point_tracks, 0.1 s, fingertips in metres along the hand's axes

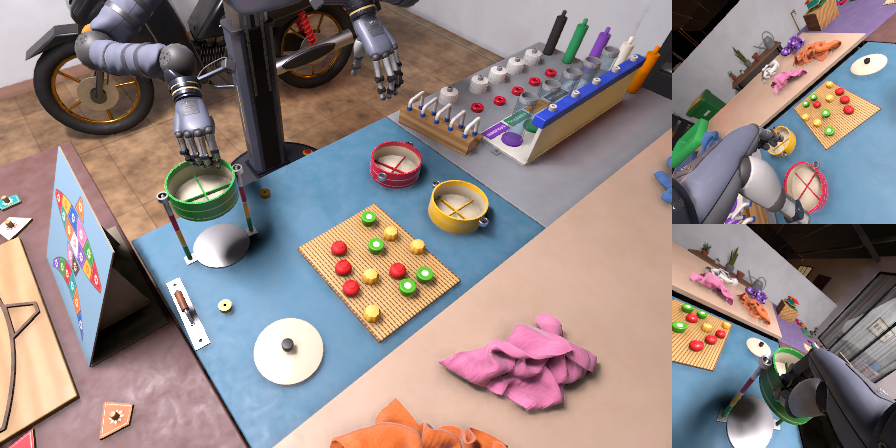R -265 -136 906, 15 83 54, 27 49 -83, 0, tips 22 45 122, 20 56 126, 3 48 123, -12 46 121, -27 50 108. L 78 -329 967, -1 65 76, -56 -64 53, 96, tips 15 12 123, 21 -106 124, 4 -106 125, -13 -107 122, -28 -104 102. Base. Camera 818, 1 -65 -76
0: (195.4, 106.4, 0.842)
1: (213.4, 158.8, 0.915)
2: (213.7, 162.1, 0.898)
3 thumb: (0.022, 0.045, 0.122)
4 index: (0.020, 0.056, 0.126)
5 middle: (0.003, 0.048, 0.123)
6 ring: (-0.012, 0.046, 0.121)
7 little: (-0.027, 0.050, 0.108)
10: (372.4, 30.1, 0.875)
11: (354.0, 70.7, 0.998)
12: (384.0, 93.4, 0.936)
13 thumb: (0.015, 0.012, 0.123)
14 index: (0.021, -0.106, 0.124)
15 middle: (0.004, -0.106, 0.125)
16 ring: (-0.013, -0.107, 0.122)
17 little: (-0.028, -0.104, 0.102)
base: (0.000, 0.000, 0.000)

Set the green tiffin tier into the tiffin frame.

0: (197.0, 113.9, 0.857)
1: (215.0, 164.8, 0.929)
2: (215.3, 168.2, 0.912)
3 thumb: (0.011, 0.077, 0.102)
4 index: (0.018, 0.026, 0.110)
5 middle: (0.004, 0.044, 0.120)
6 ring: (-0.012, 0.044, 0.120)
7 little: (-0.026, 0.048, 0.107)
10: (372.4, 29.8, 0.875)
11: (353.9, 70.5, 0.998)
12: (383.9, 93.2, 0.936)
